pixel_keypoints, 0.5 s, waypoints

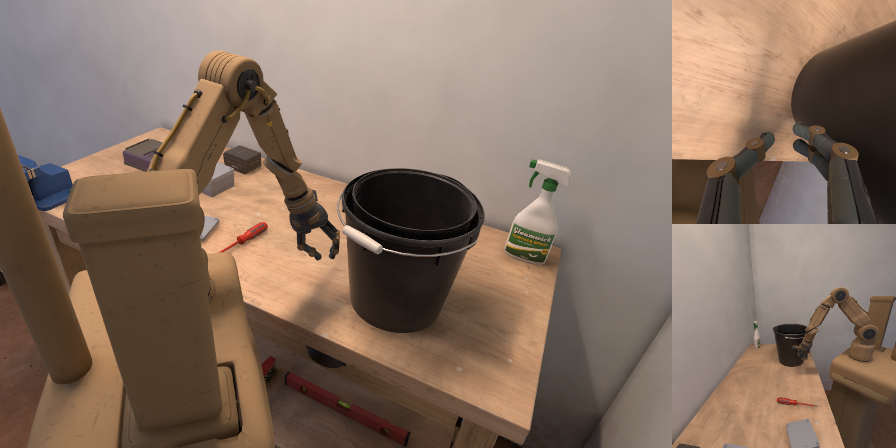R -25 63 968, 34 79 51, 94 -26 -23, 18, tips 0 -17 122, 10 15 123, -10 15 123. Camera 703, 6 -83 -55

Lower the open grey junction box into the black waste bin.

R469481505480551506499543504t500500500i500500500m500500500
